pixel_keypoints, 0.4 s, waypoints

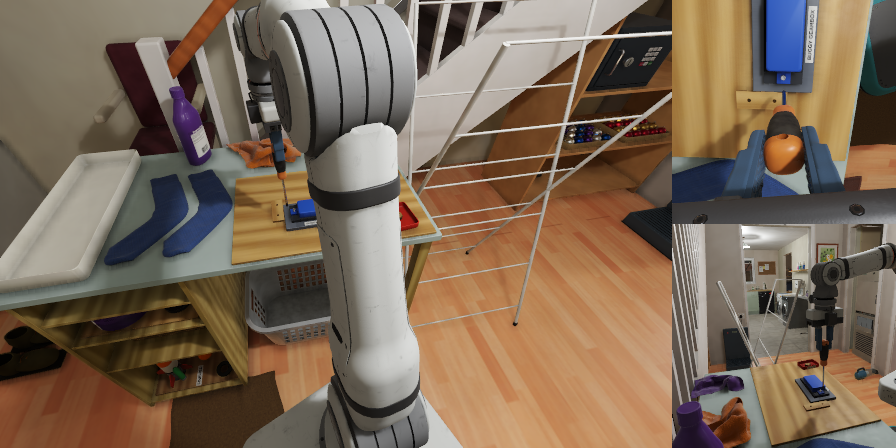R -128 -161 666, 2 72 70, 32 66 -68, 27. Camera 567, 0 -71 -70

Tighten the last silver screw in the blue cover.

R437306498439385484454390513
